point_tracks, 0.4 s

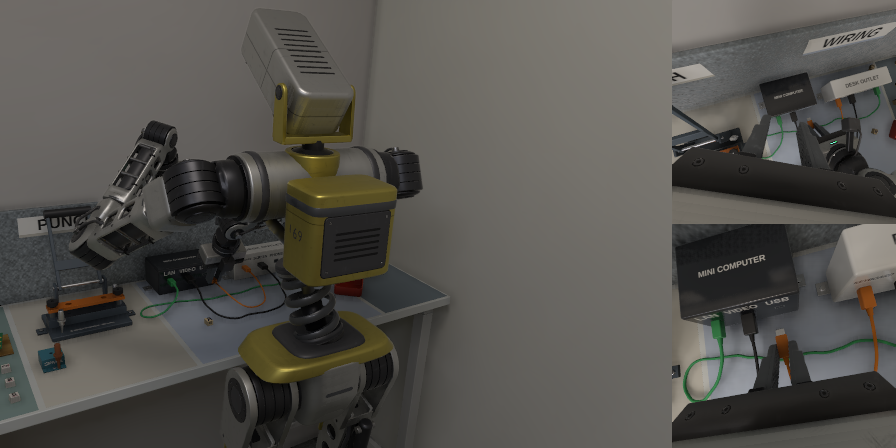R -326 142 1538, -36 68 64, 80 -13 58, 14. L -420 -55 1440, -13 67 73, 99 4 15, 37. Base. Camera 707, 8 -94 -32
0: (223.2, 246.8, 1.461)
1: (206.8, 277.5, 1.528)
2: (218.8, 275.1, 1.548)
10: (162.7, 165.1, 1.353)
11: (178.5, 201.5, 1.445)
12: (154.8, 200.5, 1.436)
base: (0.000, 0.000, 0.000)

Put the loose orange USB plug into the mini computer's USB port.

0: (221.2, 247.7, 1.472)
1: (207.6, 277.6, 1.543)
2: (214.6, 276.2, 1.554)
10: (162.7, 165.2, 1.354)
11: (178.5, 201.6, 1.445)
12: (154.9, 200.6, 1.437)
